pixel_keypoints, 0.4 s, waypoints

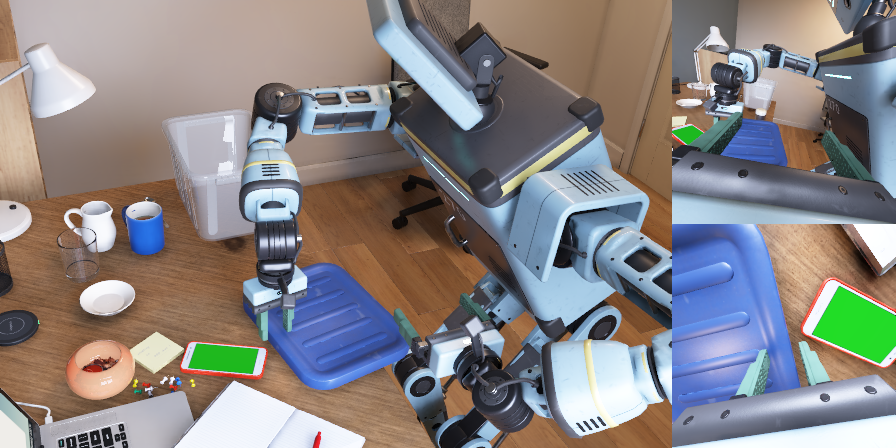R -117 201 1454, -5 83 55, -84 26 -47, 42. L 157 138 1216, -37 -53 76, 93 -17 33, 110. Camera 1756, 4 -83 -55

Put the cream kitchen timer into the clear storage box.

R440538487462604493416627480 L633700500
